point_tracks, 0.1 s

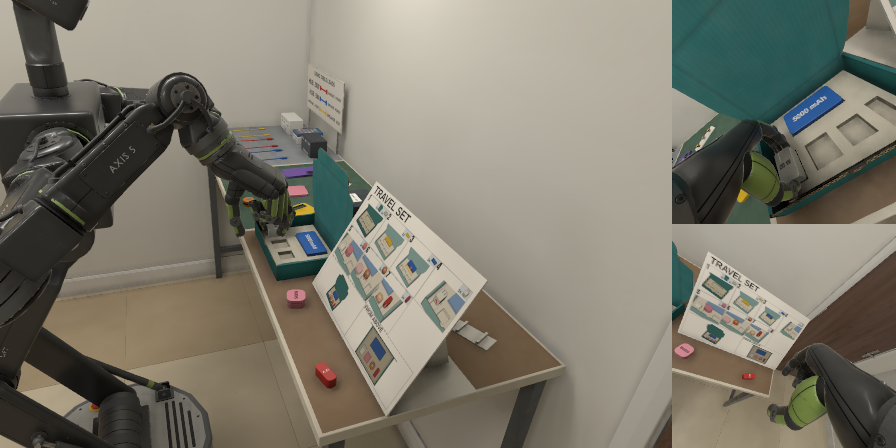R -117 7 723, -6 89 46, 99 0 13, 30, tips 15 16 124, 15 78 125, 6 44 75, -10 40 66, -21 39 60. L -173 5 1335, -5 89 45, -94 11 -33, 45, tips 15 -17 124, 23 -77 125, 7 -77 125, -10 -42 56, -22 -42 51. Base. Camera 680, 6 -88 -47
0: (258.8, 153.5, 0.668)
1: (243.6, 227.4, 0.719)
2: (276.1, 227.3, 0.726)
3: (0.015, 0.016, 0.124)
4: (0.015, 0.078, 0.125)
5: (0.006, 0.044, 0.075)
6: (-0.010, 0.040, 0.066)
7: (-0.021, 0.039, 0.060)
10: (274.4, 185.9, 1.281)
11: (263.4, 226.1, 1.324)
12: (285.7, 223.6, 1.346)
13: (0.015, -0.017, 0.124)
14: (0.023, -0.077, 0.125)
15: (0.007, -0.077, 0.125)
16: (-0.010, -0.042, 0.056)
17: (-0.022, -0.042, 0.051)
base: (0.000, 0.000, 0.000)

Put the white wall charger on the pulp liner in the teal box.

0: (258.8, 153.5, 0.668)
1: (243.8, 227.4, 0.719)
2: (276.0, 227.3, 0.726)
3: (0.015, 0.016, 0.125)
10: (274.1, 188.2, 1.285)
11: (265.8, 228.0, 1.330)
12: (282.9, 226.0, 1.347)
13: (0.016, -0.035, 0.121)
14: (0.023, -0.068, 0.124)
15: (0.006, -0.068, 0.123)
16: (-0.010, -0.041, 0.057)
